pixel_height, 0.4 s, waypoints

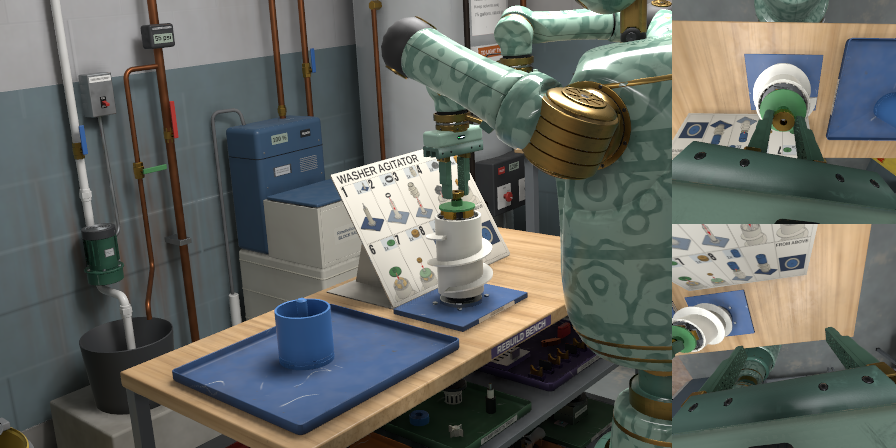R 364 296 1792, 0 100 0, 62 0 78, 110. L 202 374 1606, 0 100 0, -84 0 -55, 30. Base. Camera 613, -2 25 97, 100 8 0

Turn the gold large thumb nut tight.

R518129317 L454189239501573500494 B500500500
